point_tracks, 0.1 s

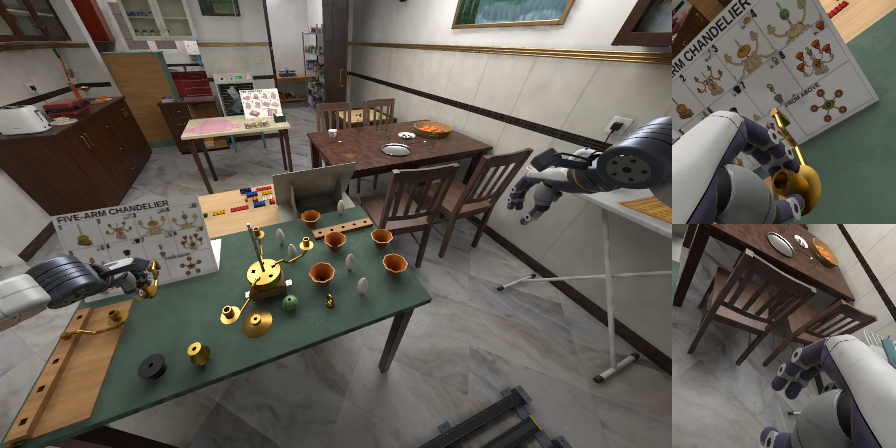R 417 -28 506, 2 71 70, 17 -70 70, 34, tips 14 23 124, 24 71 126, 6 72 125, -10 40 66, -21 39 60. L -525 174 606, -4 73 69, 43 63 -64, 16, tips 15 -31 124, 24 -62 125, 6 -62 126, -10 -43 56, -22 -42 51. Base. Head 0 40. Camera 1479, 0 -77 -64
0: (555.7, 163.0, 0.421)
1: (524.8, 218.9, 0.487)
2: (515.0, 203.2, 0.525)
3: (0.014, 0.023, 0.124)
4: (0.024, 0.071, 0.126)
5: (0.006, 0.072, 0.125)
6: (-0.010, 0.040, 0.066)
7: (-0.021, 0.039, 0.060)
10: (112.4, 260.1, 0.524)
11: (140.0, 292.8, 0.595)
12: (141.7, 281.8, 0.618)
13: (0.015, -0.031, 0.124)
14: (0.024, -0.062, 0.125)
15: (0.006, -0.062, 0.126)
16: (-0.010, -0.043, 0.056)
17: (-0.022, -0.042, 0.051)
base: (0.000, 0.000, 0.000)
head: (-0.002, 0.693)

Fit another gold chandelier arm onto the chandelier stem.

0: (555.7, 163.0, 0.421)
1: (524.8, 218.9, 0.487)
2: (515.1, 203.2, 0.525)
3: (0.015, 0.023, 0.124)
4: (0.024, 0.072, 0.126)
6: (-0.010, 0.041, 0.065)
10: (117.4, 259.2, 0.510)
11: (145.2, 290.4, 0.586)
12: (148.6, 283.3, 0.601)
13: (0.015, -0.046, 0.120)
14: (0.022, -0.054, 0.123)
15: (0.006, -0.053, 0.122)
16: (-0.011, -0.043, 0.056)
17: (-0.021, -0.042, 0.051)
